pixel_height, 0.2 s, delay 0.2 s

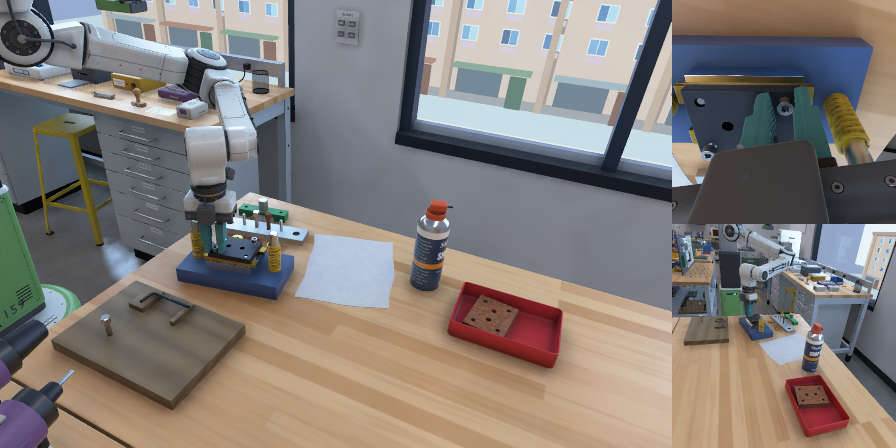R -236 579 858, 0 100 -1, -100 0 4, 19. Base. Camera 667, 2 51 86, 100 -4 0

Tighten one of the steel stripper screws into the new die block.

R214245088501391500500 B500500500
